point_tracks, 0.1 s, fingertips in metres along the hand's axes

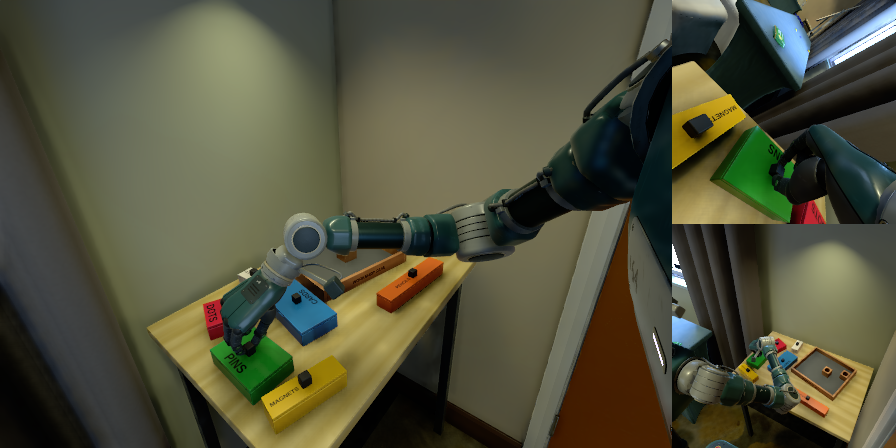R -156 214 534, -21 82 54, -69 27 -67, 3, tips 15 33 124, 16 59 125, 6 44 70, -10 40 62, -20 37 57. Base. Camera 1211, -6 -92 -39
0: (251.3, 297.1, 0.470)
1: (253.0, 340.0, 0.542)
2: (241.3, 347.0, 0.526)
3 thumb: (0.015, 0.033, 0.124)
4 index: (0.016, 0.059, 0.125)
5 middle: (0.006, 0.044, 0.070)
6 ring: (-0.010, 0.040, 0.062)
7 little: (-0.020, 0.037, 0.057)
base: (0.000, 0.000, 0.000)

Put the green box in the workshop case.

0: (251.5, 292.5, 0.468)
1: (252.3, 336.6, 0.539)
2: (242.2, 342.6, 0.526)
3 thumb: (0.016, 0.044, 0.121)
4 index: (0.018, 0.049, 0.122)
5 middle: (0.006, 0.044, 0.069)
6 ring: (-0.010, 0.040, 0.061)
7 little: (-0.019, 0.038, 0.056)
